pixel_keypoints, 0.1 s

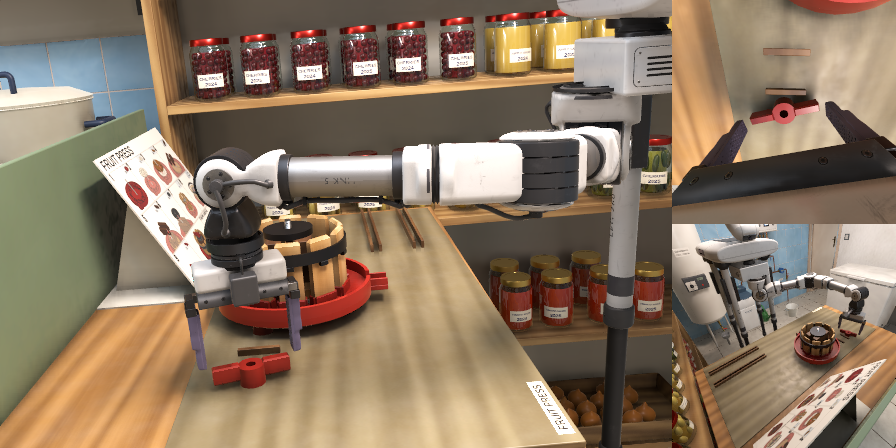R -111 160 846, 8 96 28, 96 -15 25, 110. Base. Camera 432, -8 -96 -27

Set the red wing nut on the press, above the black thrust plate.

R403571507 B500500500
